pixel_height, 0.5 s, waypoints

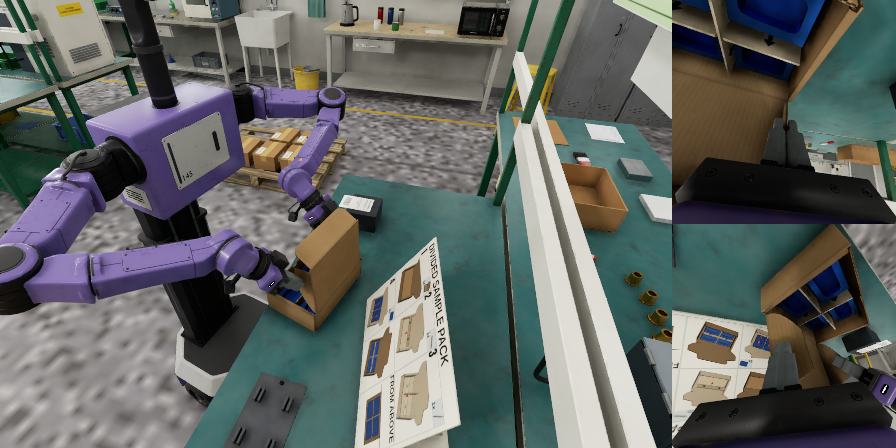R -98 646 563, 56 78 28, -44 0 90, 0. L 16 672 765, 63 72 -29, 41 1 91, 6. Base. Camera 820, 0 63 77, 100 0 0

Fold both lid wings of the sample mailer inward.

R288281160500500500500 L336238131484503473494 B500500500
